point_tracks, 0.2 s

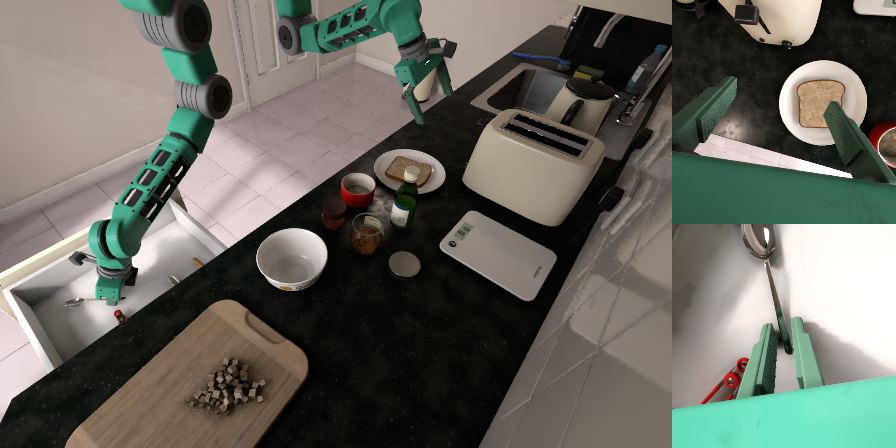R -557 189 872, -42 66 62, -14 -73 67, 18. L 245 -299 872, 48 64 60, -67 71 -22, 104. Base. Camera 784, 2 -68 -73
0: (113.8, 271.2, 0.797)
1: (110.4, 305.3, 0.860)
2: (114.8, 292.1, 0.885)
10: (417.1, 59.1, 0.800)
11: (417.8, 119.3, 0.858)
12: (447.9, 88.1, 0.886)
base: (0.000, 0.000, 0.000)

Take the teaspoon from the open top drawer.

0: (114.1, 271.9, 0.799)
1: (111.8, 302.5, 0.867)
2: (114.1, 295.6, 0.880)
